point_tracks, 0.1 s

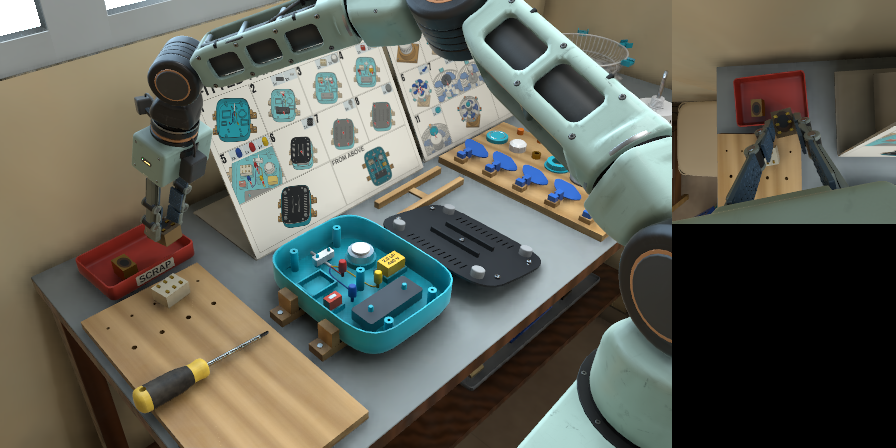R -266 -6 1007, -26 66 70, 56 -49 67, 33. Base. Camera 1469, -1 -81 -59
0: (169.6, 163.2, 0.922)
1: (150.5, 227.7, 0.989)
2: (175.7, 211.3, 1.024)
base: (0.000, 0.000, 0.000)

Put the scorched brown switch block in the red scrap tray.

0: (158.4, 174.0, 0.949)
1: (144.0, 230.9, 1.026)
2: (167.3, 218.9, 1.052)
